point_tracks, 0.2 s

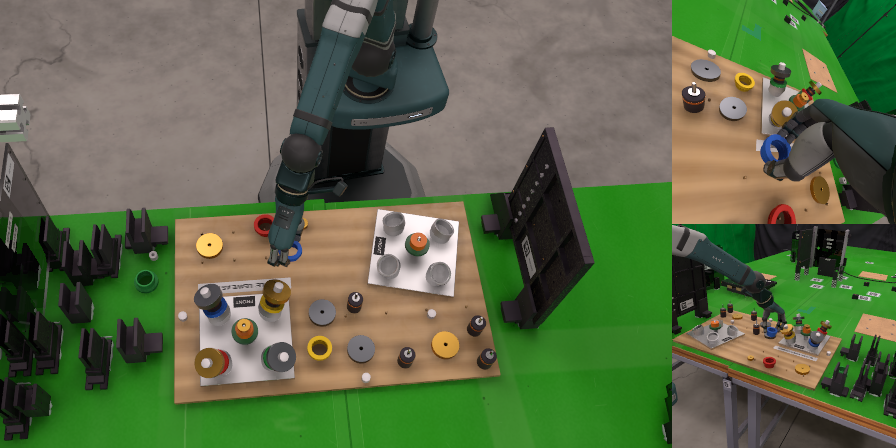R -95 53 1485, 3 43 90, -44 82 -38, 40, tips 15 17 124, 21 73 125, 4 72 126. Base. Camera 1448, 6 -48 -88
0: (283.8, 223.7, 1.376)
1: (295.8, 236.4, 1.496)
2: (282.4, 260.6, 1.473)
3: (0.015, 0.017, 0.124)
4: (0.021, 0.073, 0.125)
5: (0.004, 0.072, 0.126)
base: (0.000, 0.000, 0.000)

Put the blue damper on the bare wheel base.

0: (308.7, 230.5, 1.372)
1: (321.8, 242.1, 1.489)
2: (312.1, 261.1, 1.476)
3: (0.015, 0.027, 0.123)
4: (0.021, 0.068, 0.124)
5: (0.004, 0.068, 0.125)
